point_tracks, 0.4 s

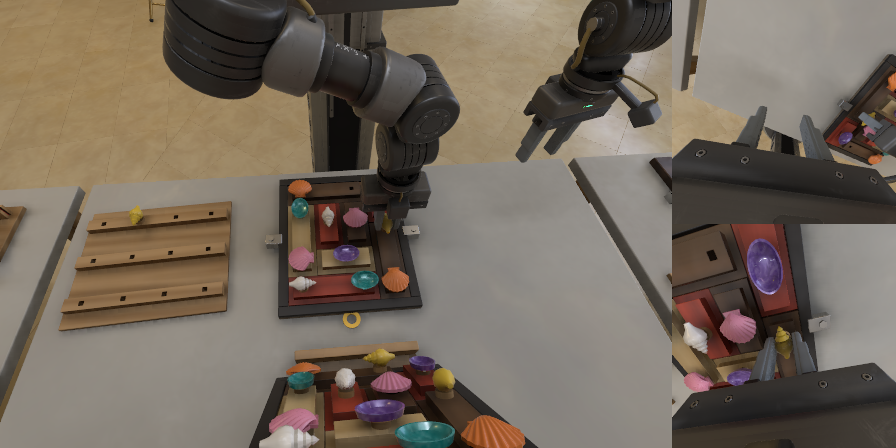R 99 -3 665, -1 54 84, 100 -7 5, 23. L 342 -125 577, -1 54 84, -95 27 -18, 47. Camera 1393, 1 -54 -84
0: (395.4, 181.7, 0.565)
1: (374.9, 222.3, 0.664)
2: (396.8, 220.8, 0.667)
10: (580.9, 86.1, 0.476)
11: (520.4, 153.3, 0.570)
12: (553.9, 144.3, 0.583)

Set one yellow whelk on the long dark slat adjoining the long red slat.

0: (395.1, 183.5, 0.569)
1: (375.8, 223.6, 0.668)
2: (395.5, 222.2, 0.670)
10: (581.0, 86.1, 0.476)
11: (520.5, 153.3, 0.570)
12: (554.0, 144.3, 0.583)
